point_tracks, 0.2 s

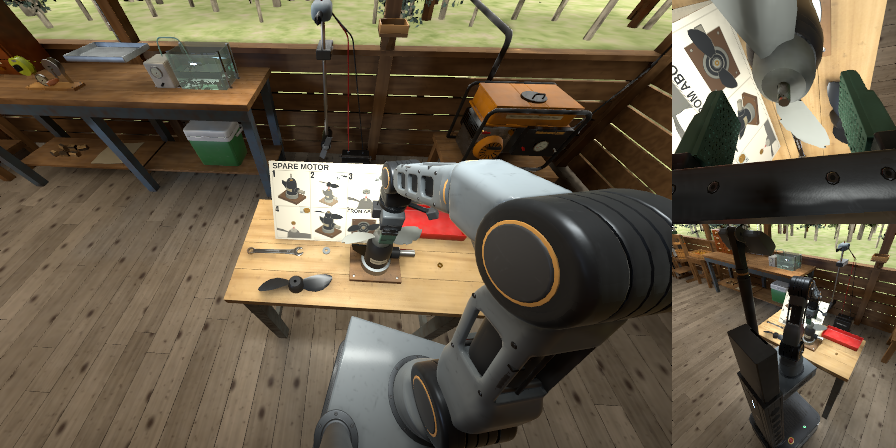R 141 9 638, -1 59 81, -7 80 -59, 79. Base. Head 17 53. Camera 752, 0 -60 -80
0: (393.4, 197.3, 0.542)
1: (383.3, 212.6, 0.668)
2: (385.4, 240.8, 0.609)
base: (0.000, 0.000, 0.000)
head: (0.296, 0.927)

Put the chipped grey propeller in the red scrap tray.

0: (392.6, 199.8, 0.549)
1: (382.6, 215.2, 0.673)
2: (384.9, 241.8, 0.618)
head: (0.294, 0.926)
